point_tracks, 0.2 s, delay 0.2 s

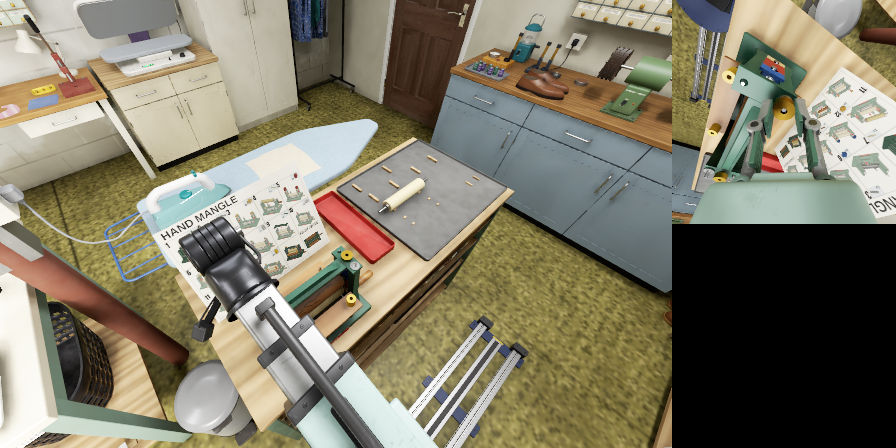R -181 180 582, 0 64 77, -96 -22 18, 27. Base. Head 50 50. Camera 778, 0 -64 -77
0: (233.3, 280.7, 0.490)
1: (259.5, 311.1, 0.578)
2: (239.5, 305.0, 0.586)
base: (0.000, 0.000, 0.000)
head: (0.874, 0.874)

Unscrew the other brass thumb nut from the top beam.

0: (233.2, 280.7, 0.490)
1: (263.4, 305.2, 0.586)
2: (235.3, 310.9, 0.578)
